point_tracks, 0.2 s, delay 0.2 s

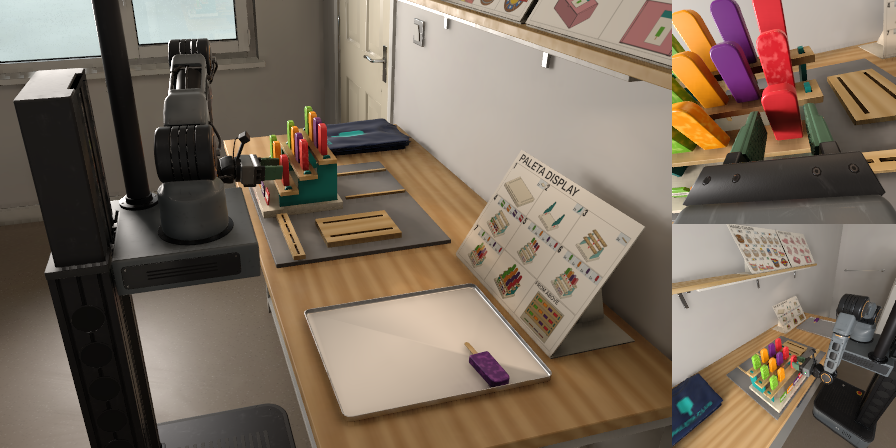R -167 -155 1735, 96 -4 27, 26 44 -86, 48. Base. Camera 775, -1 -89 -45
0: (232.4, 168.5, 1.703)
1: (273.4, 163.4, 1.765)
2: (277.6, 172.2, 1.706)
base: (0.000, 0.000, 0.000)

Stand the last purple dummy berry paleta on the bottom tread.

0: (223.4, 152.3, 1.676)
1: (265.3, 147.8, 1.738)
2: (269.3, 156.3, 1.679)
